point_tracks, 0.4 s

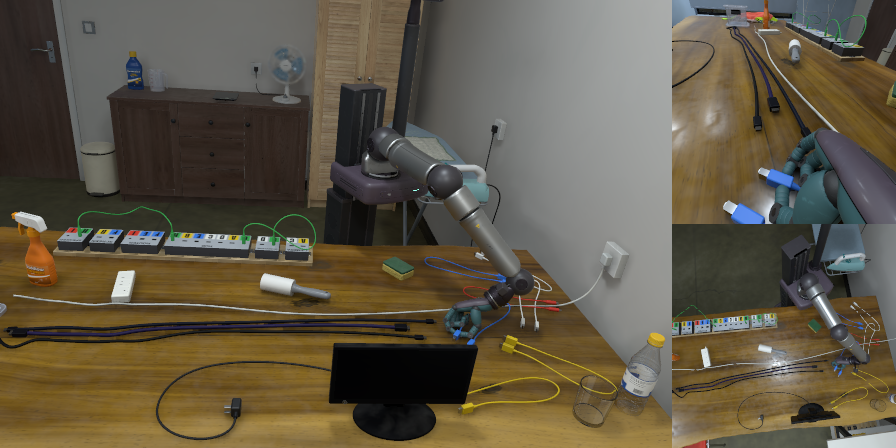R 345 323 1457, -33 94 -5, -86 -28 43, 3, tips 18 33 106, 18 58 108, 6 45 63, -10 42 57, -22 42 52. Base. Camera 1647, 7 -90 -43
0: (469.0, 296.0, 1.463)
1: (459.4, 337.3, 1.452)
2: (451.7, 334.3, 1.462)
3: (0.018, 0.033, 0.106)
4: (0.018, 0.058, 0.108)
5: (0.006, 0.045, 0.063)
6: (-0.010, 0.042, 0.057)
7: (-0.022, 0.042, 0.052)
base: (0.000, 0.000, 0.000)

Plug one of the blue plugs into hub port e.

0: (464.2, 272.6, 1.468)
1: (455.2, 313.7, 1.453)
2: (448.6, 311.5, 1.464)
3: (0.020, 0.057, 0.092)
4: (0.023, 0.036, 0.092)
6: (-0.010, 0.043, 0.056)
7: (-0.021, 0.042, 0.051)
